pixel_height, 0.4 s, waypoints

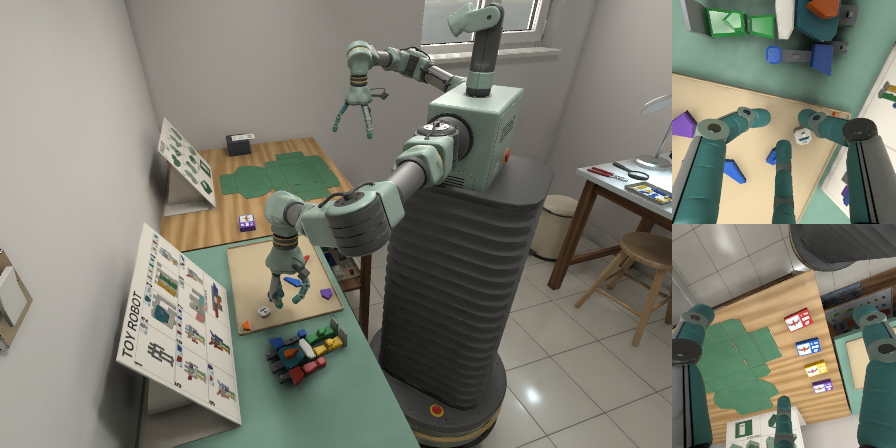R 73 438 1330, 0 100 0, -55 0 -83, 142, tips 0 -82 147, 71 41 147, -71 41 147. L -136 668 709, -7 98 -16, -43 -18 -88, 34, tips 0 25 146, 21 -12 147, -21 -13 146. Base. Camera 748, -1 54 84, 100 1 0

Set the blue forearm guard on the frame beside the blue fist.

R357127310500500500500 L271286059474461509501t500501500i501500500m500500500 B500500500
